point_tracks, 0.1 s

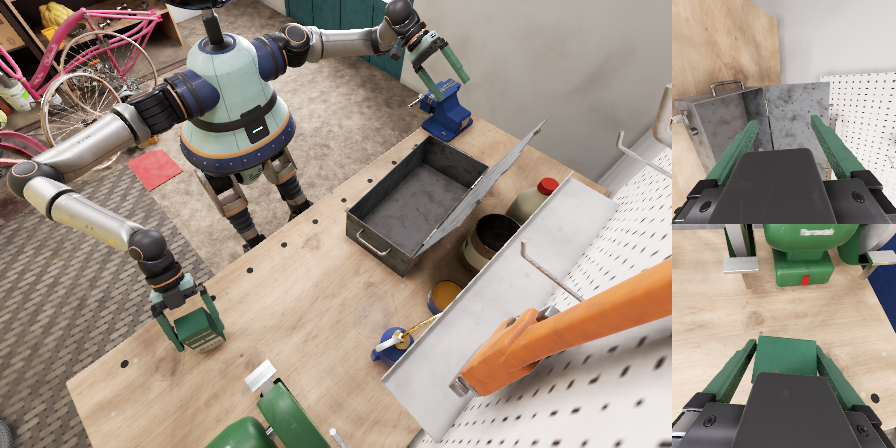R -301 247 731, 32 89 33, -87 41 -27, 80. L 300 -353 853, 63 77 13, 39 -17 -90, 78. Camera 838, -1 -55 -84
0: (173.2, 289.8, 0.691)
1: (220.9, 322.9, 0.745)
2: (176.7, 345.7, 0.718)
10: (423.1, 48.1, 0.837)
11: (464.8, 76.0, 0.809)
12: (437.9, 96.5, 0.897)

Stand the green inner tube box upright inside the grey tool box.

0: (173.2, 289.8, 0.691)
1: (216.8, 325.1, 0.742)
2: (181.1, 343.5, 0.720)
